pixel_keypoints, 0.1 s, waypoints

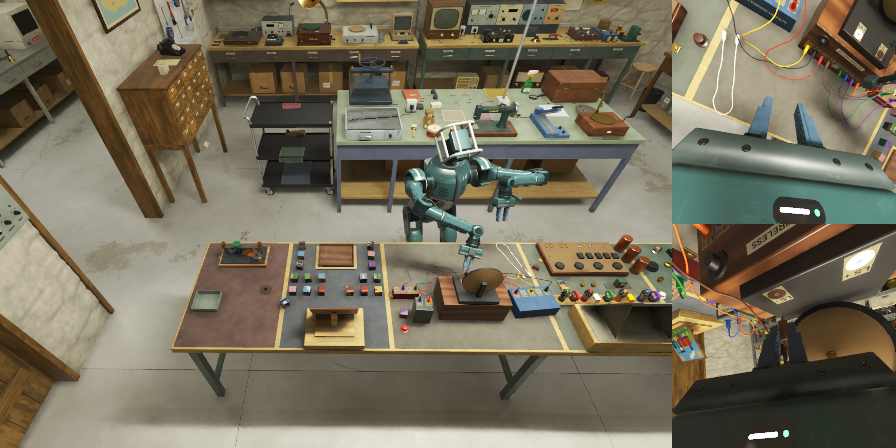R 668 238 1821, -25 97 -6, 95 23 -22, 11. L 909 -26 1955, 0 96 30, -96 8 -27, 31. Base. Camera 2500, -2 -71 -71

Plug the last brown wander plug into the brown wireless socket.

R634536504626568503629570505 L666460500659492500667491500 B500500500
